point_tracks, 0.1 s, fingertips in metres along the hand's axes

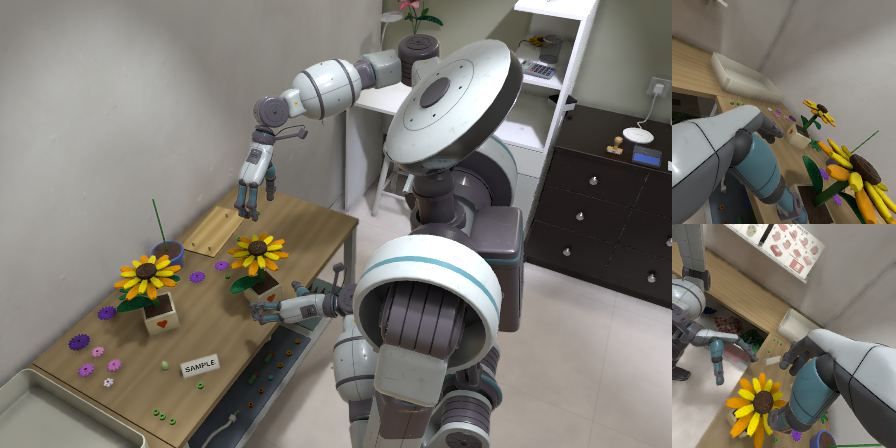R -207 -53 1472, 1 77 64, -48 57 -67, 72, tips 21 12 153, 34 104 155, 9 104 155. L -168 204 1504, -58 -13 80, 77 -41 49, 119, tips 21 12 152, 30 -128 154, 5 -128 155. Base. Camera 1271, 0 -77 -64
0: (254.9, 167.0, 1.395)
1: (268.9, 194.6, 1.503)
2: (249.6, 212.8, 1.441)
3 thumb: (0.021, 0.012, 0.153)
4 index: (0.034, 0.104, 0.155)
5 middle: (0.009, 0.104, 0.155)
10: (297.5, 306.8, 1.408)
11: (294.8, 284.1, 1.539)
12: (254.0, 307.9, 1.470)
13 thumb: (0.021, 0.012, 0.152)
14 index: (0.030, -0.128, 0.154)
15 middle: (0.005, -0.128, 0.155)
base: (0.000, 0.000, 0.000)

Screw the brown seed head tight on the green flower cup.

done
